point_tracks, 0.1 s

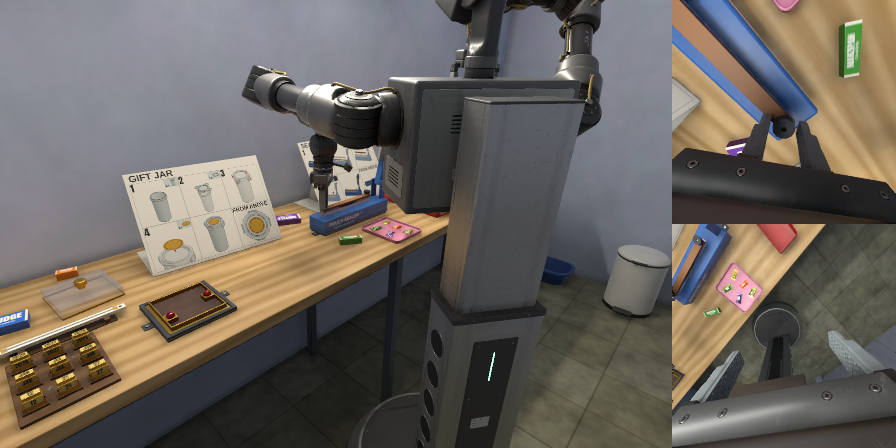R 405 -388 1143, -1 92 39, 98 -6 17, 110. L -43 -69 1344, -1 92 39, -17 38 -91, 34. Base. Camera 563, 1 -92 -39
0: (476.6, 49.2, 1.096)
1: (450.2, 93.4, 1.132)
2: (490.4, 93.1, 1.154)
10: (322.5, 170.0, 1.297)
11: (321.2, 205.9, 1.319)
12: (324.2, 200.7, 1.368)
base: (0.000, 0.000, 0.000)

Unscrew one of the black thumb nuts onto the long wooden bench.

0: (476.7, 49.2, 1.096)
1: (450.3, 93.3, 1.132)
2: (490.4, 93.1, 1.154)
10: (322.5, 169.7, 1.297)
11: (321.8, 203.9, 1.335)
12: (323.6, 202.1, 1.352)
